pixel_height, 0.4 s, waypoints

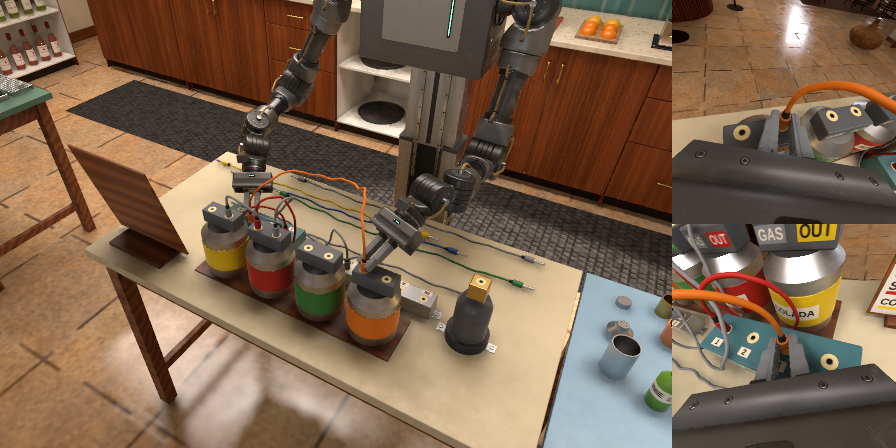R -237 845 1080, 0 52 -86, -100 0 0, 14. L 68 727 759, -69 50 -52, -60 1 80, 14. Base. Camera 935, 0 63 77, 100 0 0

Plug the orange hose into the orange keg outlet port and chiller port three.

R250213091499500499514 L365261210500500501518 B500500500
